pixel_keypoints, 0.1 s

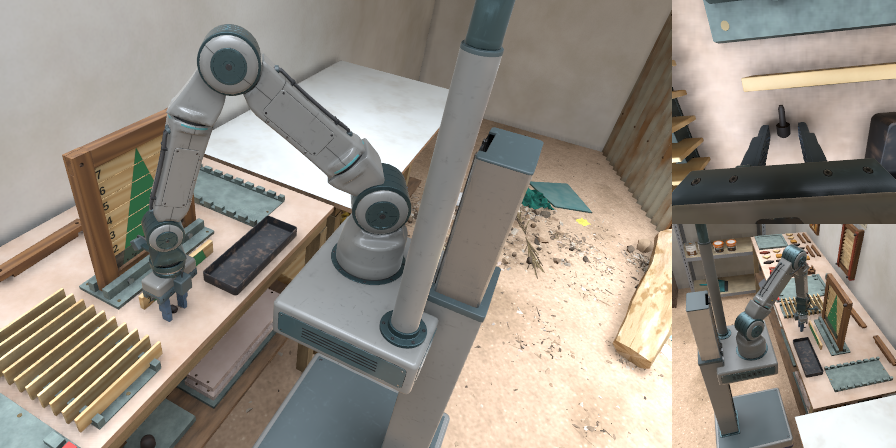R -357 188 1052, -10 80 59, 45 -50 74, 36. Base. Camera 827, 10 -79 -60

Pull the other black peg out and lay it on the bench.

R333565500330637500348613500 B500500500
